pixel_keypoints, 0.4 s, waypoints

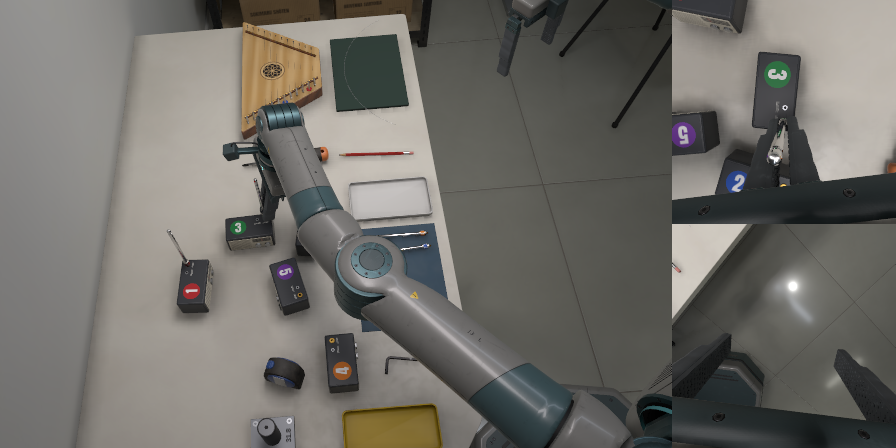R 401 -362 1254, 4 51 86, 77 -57 30, 128. L -143 -26 1244, -18 57 80, -35 -80 49, 10. Camera 1126, -4 -51 -86

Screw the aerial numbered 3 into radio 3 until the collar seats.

R702174500664269500710219500 L434447489434481497429491502
